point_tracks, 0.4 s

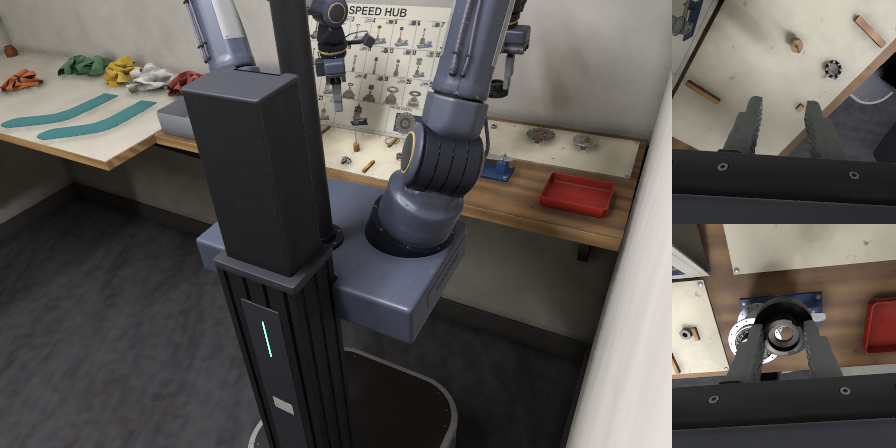R 358 -317 1170, 9 80 59, 86 24 -46, 34. L 5 -303 1313, 9 81 59, 4 58 -81, 37. Base. Camera 1501, -9 -81 -58
0: (500.6, 25.8, 1.100)
1: (483.8, 79.7, 1.183)
2: (507.8, 82.4, 1.158)
10: (332.5, 54.4, 1.243)
11: (337.5, 106.6, 1.290)
12: (336.6, 97.5, 1.337)
base: (0.000, 0.000, 0.000)

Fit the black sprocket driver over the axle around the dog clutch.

0: (477.8, 17.4, 1.091)
1: (469.6, 73.1, 1.165)
2: (478.5, 74.1, 1.156)
10: (332.4, 54.4, 1.243)
11: (337.4, 106.6, 1.290)
12: (336.5, 97.5, 1.337)
